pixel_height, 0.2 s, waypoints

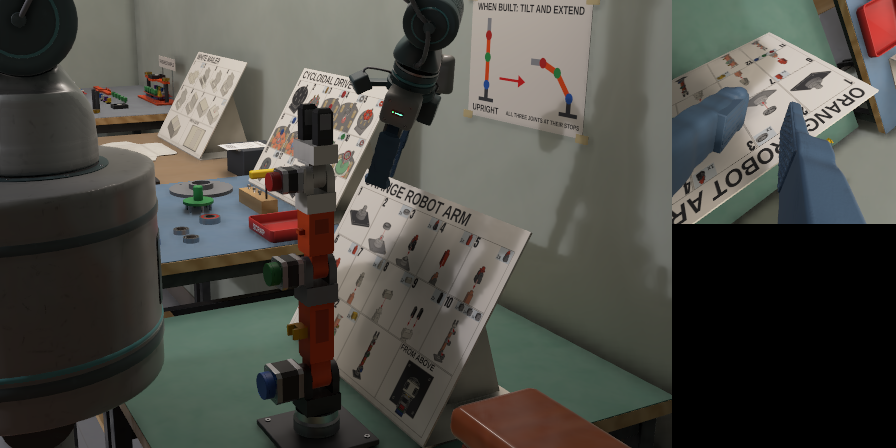R 73 269 1257, -23 91 36, 30 -28 91, 32. Base. Camera 567, 0 27 96, 100 0 0

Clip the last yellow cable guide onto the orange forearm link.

R385167297500500500500
